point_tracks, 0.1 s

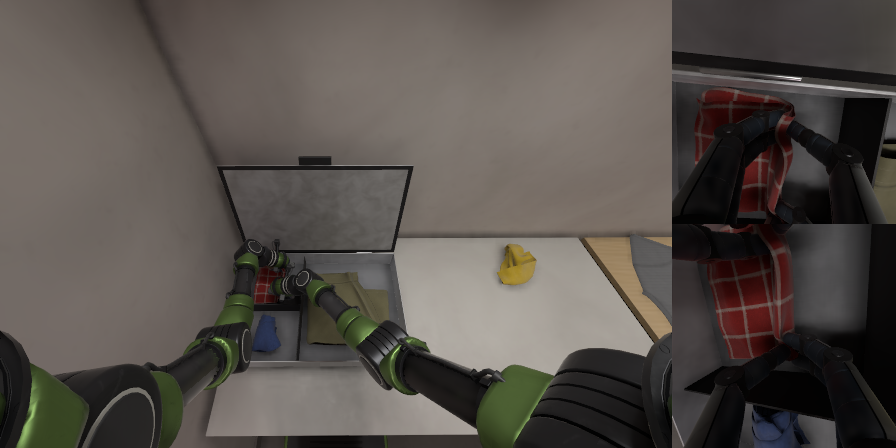R -217 272 980, -30 43 85, 95 19 23, 0, tips 0 -1 142, 12 7 148, -12 14 143. L -219 181 1051, 1 37 93, 100 -1 0, 0, tips 0 9 143, 12 -5 145, -12 -6 145. Base. Head 0 52. Camera 989, 0 -61 -79
0: (282.7, 286.1, 0.878)
1: (276.4, 292.6, 0.978)
2: (281.5, 293.3, 0.982)
3: (0.000, -0.001, 0.142)
4: (0.012, 0.007, 0.148)
5: (-0.012, 0.014, 0.143)
10: (276.0, 259.6, 0.939)
11: (284.9, 266.5, 1.051)
12: (280.1, 266.5, 1.051)
13: (0.000, 0.009, 0.143)
14: (0.012, -0.005, 0.145)
15: (-0.012, -0.006, 0.145)
base: (0.000, 0.000, 0.000)
head: (0.002, 0.906)

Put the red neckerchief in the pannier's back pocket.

0: (282.7, 286.4, 0.877)
1: (276.4, 292.9, 0.977)
2: (281.6, 293.6, 0.982)
3: (0.000, 0.012, 0.134)
4: (0.012, -0.012, 0.139)
5: (-0.012, 0.010, 0.142)
10: (276.0, 259.5, 0.940)
11: (284.9, 266.4, 1.051)
12: (280.1, 266.4, 1.051)
13: (0.000, -0.006, 0.135)
14: (0.012, 0.006, 0.139)
15: (-0.012, 0.004, 0.139)
